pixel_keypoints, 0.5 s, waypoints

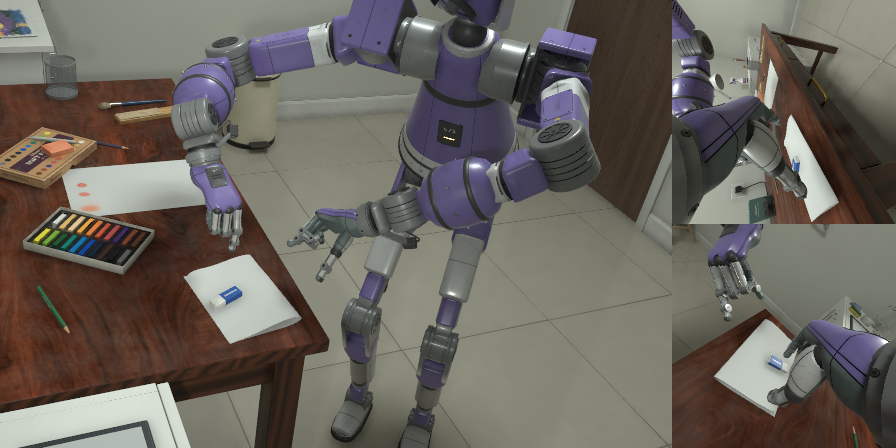R -214 20 1478, -14 84 53, 57 51 -65, 40, tips 15 9 124, 15 84 125, 7 44 74, -10 40 65. L -57 65 1487, -70 71 4, 50 53 -69, 72, tips 15 12 123, 16 -105 124, 6 -44 74, -10 -40 66. Camera 941, 13 -84 -53

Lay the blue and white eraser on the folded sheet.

R390430501380501501393523503t500500500i500500500m500500500r500500500 L513482500t500500500i500500500m500501500r500500500
